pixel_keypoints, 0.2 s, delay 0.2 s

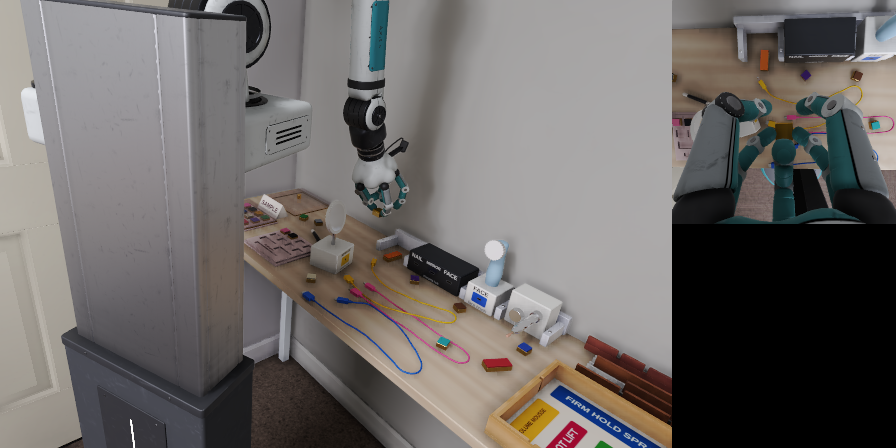R 106 -41 1095, 19 75 64, -23 67 -71, 35, tips 0 -37 147, 35 -12 147, 11 15 146, 12 -17 93, -18 -5 146. Base. Camera 625, 9 -91 -42

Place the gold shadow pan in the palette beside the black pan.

R516384537526436533522454539t500500500i499500500m496497498r500500501l504503498
